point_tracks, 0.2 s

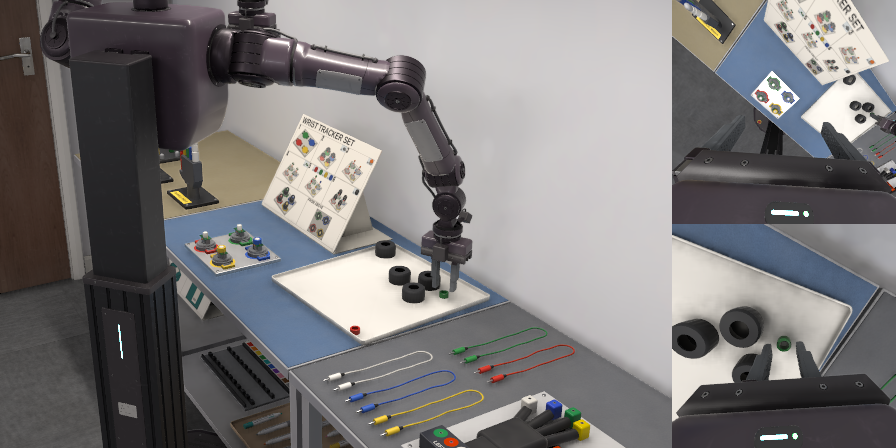R 258 143 2086, -1 92 39, 86 20 -47, 34. L -207 -407 2202, 0 92 38, 94 13 -31, 110. Base. Camera 971, 0 -92 -38
0: (446.1, 236.8, 2.040)
1: (433.0, 280.4, 2.098)
2: (453.9, 285.7, 2.073)
10: (250.9, 12.3, 2.156)
11: (276.3, 62.8, 2.181)
12: (229.2, 58.9, 2.222)
base: (0.000, 0.000, 0.000)

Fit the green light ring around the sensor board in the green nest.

0: (445.6, 242.6, 2.046)
1: (432.8, 286.0, 2.105)
2: (453.6, 291.3, 2.079)
10: (251.1, 12.3, 2.156)
11: (276.5, 62.9, 2.182)
12: (229.4, 58.9, 2.222)
base: (0.000, 0.000, -0.001)
